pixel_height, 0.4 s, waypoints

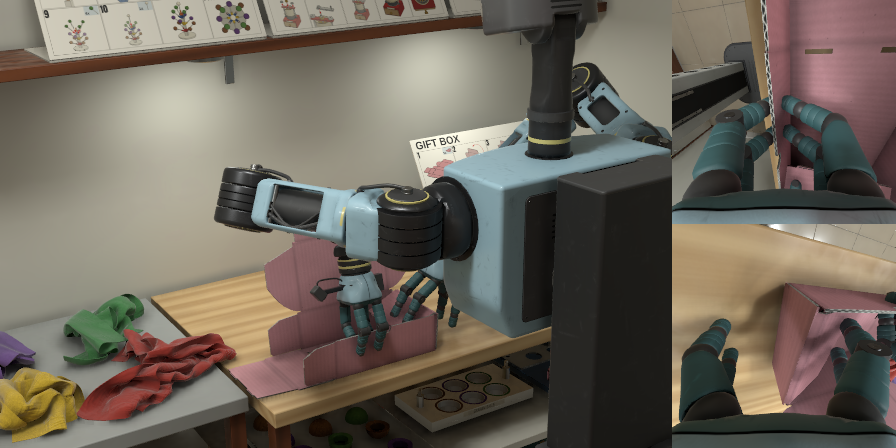R 145 777 1719, -34 94 -10, -72 -33 -61, 112, tips 19 -63 131, 19 66 130, -19 64 131, -19 -64 132. L 30 777 1601, 12 97 -21, -43 24 87, 0, tips 19 3 128, 19 -9 131, -19 -7 131, -19 5 129. Base. Camera 827, -1 32 95, 100 3 0

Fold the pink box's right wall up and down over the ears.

R432316051497516476485t500500500i500494502m500500500r500500499 L366348042500501501500t500480487i500538471m500537472r500467474 B501500500
